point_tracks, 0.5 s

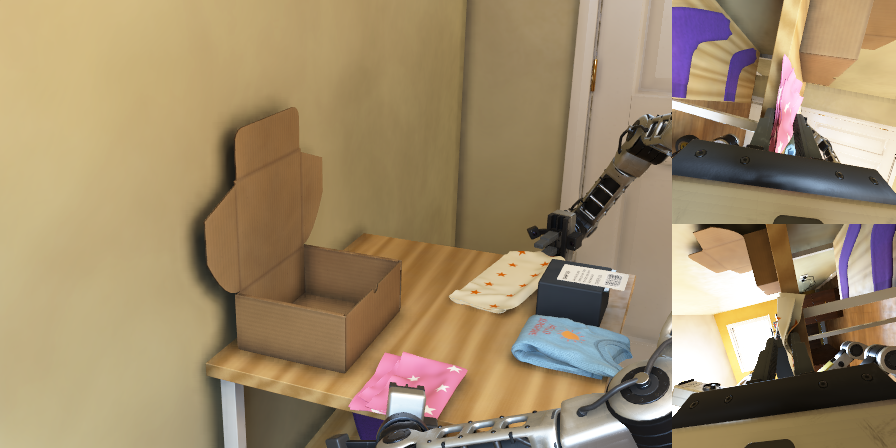R 437 58 1726, -64 29 -71, 2 93 36, 20. L 93 262 1157, 5 -8 100, 11 -99 -9, 27. Base. Camera 652, 0 -94 -34
0: (563.8, 233.3, 1.811)
1: (539.9, 241.6, 1.719)
2: (538.6, 258.9, 1.733)
10: (402.2, 434.9, 1.037)
11: (401.6, 390.0, 1.154)
12: (397.7, 422.0, 1.159)
base: (0.000, 0.000, 0.000)

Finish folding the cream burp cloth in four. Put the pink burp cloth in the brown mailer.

0: (563.6, 233.7, 1.809)
1: (539.7, 242.0, 1.716)
2: (538.4, 259.3, 1.731)
10: (401.8, 436.1, 1.037)
11: (401.0, 391.1, 1.154)
12: (397.2, 423.0, 1.158)
base: (0.000, 0.000, -0.001)
